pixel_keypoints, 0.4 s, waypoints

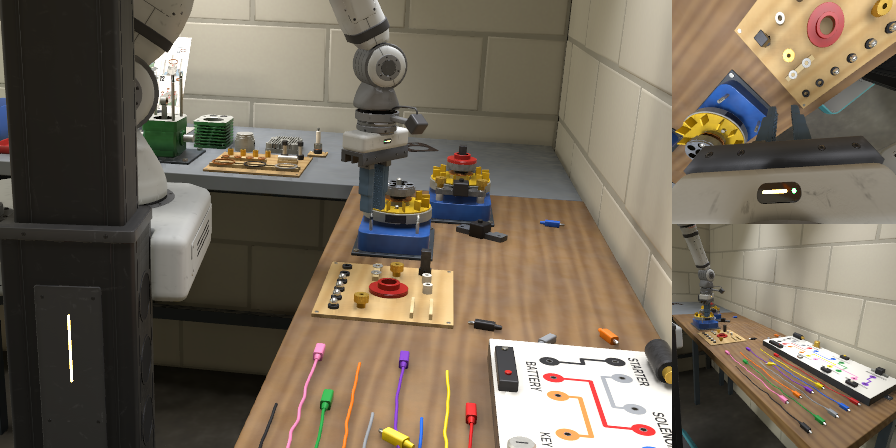R 60 -34 1430, -4 96 29, -69 18 -70, 20. Base. Camera 473, 4 -96 -28

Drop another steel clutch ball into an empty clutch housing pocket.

R510428442515537444498545442 B500500500
